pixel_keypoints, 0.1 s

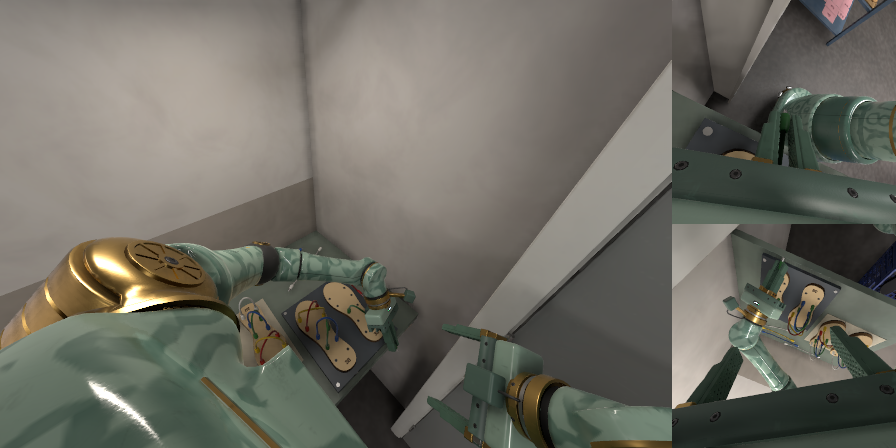R 175 226 358, -31 23 92, -37 86 -34, 100. L 157 332 620, 32 94 9, -53 25 -81, 11. Base. Head 46 39. Camera 707, 0 -78 -63

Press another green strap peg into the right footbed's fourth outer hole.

R689766500 L542618500555681508556673493
